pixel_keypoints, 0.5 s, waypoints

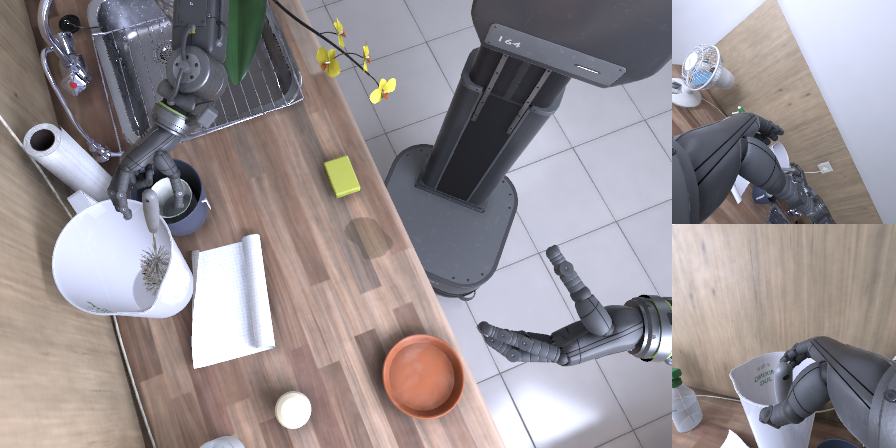R -270 -27 790, 6 92 39, -92 21 -34, 60, tips 13 3 104, 20 75 105, 6 75 105, -8 34 55, -18 32 49. L 185 69 532, -77 -64 7, 64 -77 -4, 81, tips 13 10 103, 18 -89 104, 3 -89 105, -11 -90 102, -24 -88 86. Camera 1938, 0 -31 -95

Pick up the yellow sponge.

R327242471372366474313379471t500500500i500500500m500500500r500500500l500500500 L781720500717544500652659500
